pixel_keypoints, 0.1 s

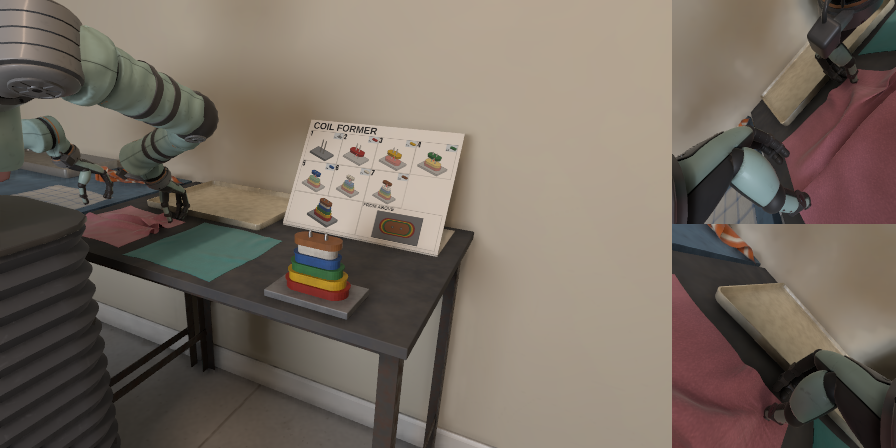R -432 -20 1176, -4 94 33, 47 -27 84, 16, tips 12 22 106, 18 51 106, 3 50 106. L -632 -70 1160, -3 94 34, -47 29 -83, 48, tips 12 -9 105, 18 -69 105, 4 -69 105. Base. Camera 407, 3 -94 -34

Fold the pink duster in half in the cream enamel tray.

R338414504338481509346478500t502509498i499501500m500503500 L255392501249465498275454503t500501500i500500500m500500500 B500500500
